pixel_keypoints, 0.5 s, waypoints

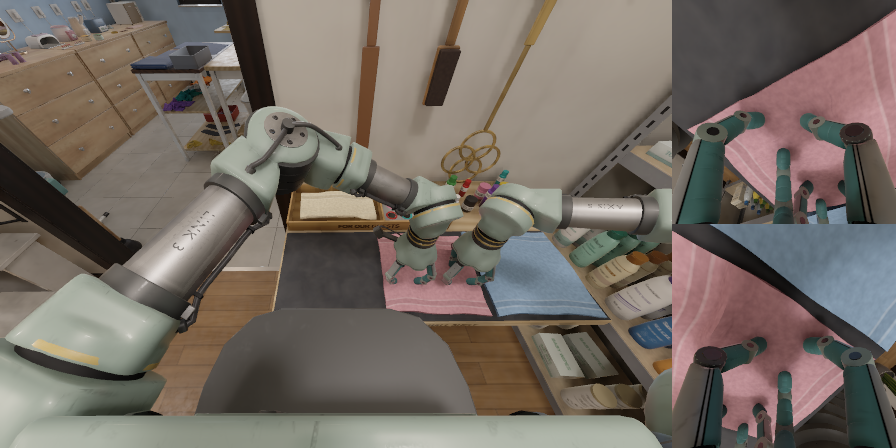R 313 129 579, 1 65 76, 0 76 -65, 47, tips 0 -30 147, 27 18 147, -27 17 147. L 177 127 580, 0 66 75, 0 -75 66, 48, tips 0 29 147, 28 -17 147, -29 -18 148. Base. Head 0 49. Camera 541, 0 -66 -75

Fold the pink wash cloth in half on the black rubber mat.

R643528488616551495627590482t500494499i504501500m495502500 L580528485564550492571589482t500507500i503499500m498500499 B500500500
